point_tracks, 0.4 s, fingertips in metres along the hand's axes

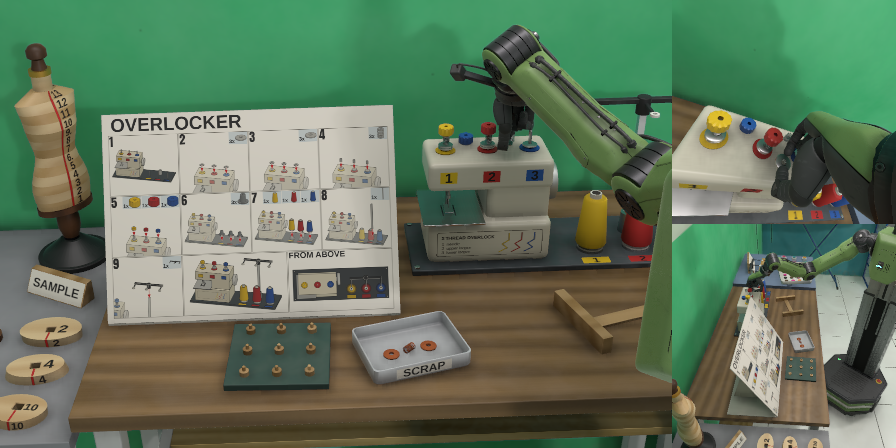R 288 -132 1541, 3 87 49, 34 -47 82, 9, tips 18 29 107, 18 63 108, 6 43 65, -10 41 58. Base. Camera 856, -3 -87 -48
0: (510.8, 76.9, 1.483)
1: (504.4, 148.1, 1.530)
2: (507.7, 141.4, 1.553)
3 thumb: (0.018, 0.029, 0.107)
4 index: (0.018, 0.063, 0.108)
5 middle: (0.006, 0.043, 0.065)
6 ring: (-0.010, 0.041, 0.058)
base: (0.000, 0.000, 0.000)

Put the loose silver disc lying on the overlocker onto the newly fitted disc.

0: (534.3, 52.4, 1.488)
1: (527.0, 123.0, 1.539)
2: (530.5, 118.8, 1.555)
3 thumb: (0.017, 0.032, 0.105)
4 index: (0.019, 0.058, 0.106)
5 middle: (0.006, 0.044, 0.064)
